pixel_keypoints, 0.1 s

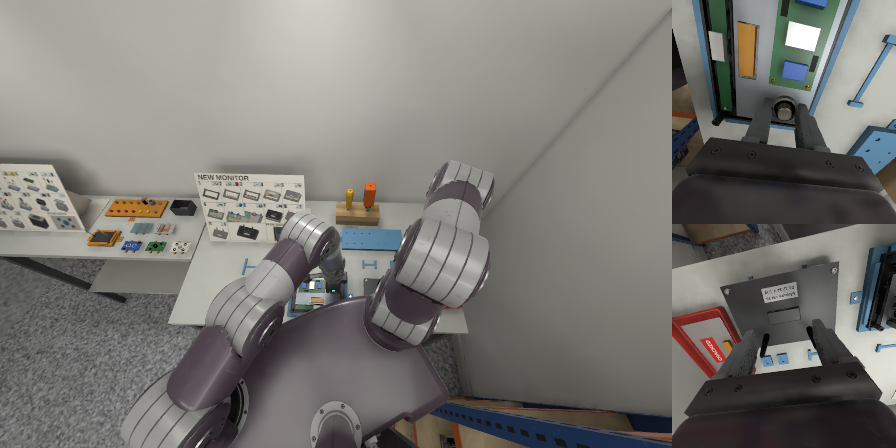R 204 222 824, 0 55 84, -100 -3 2, 76. L -6 231 906, 2 52 86, 2 -86 52, 34. Base. Camera 929, 0 -55 -84

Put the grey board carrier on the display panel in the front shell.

R567576500 L496575503498587493497594512 B500500500
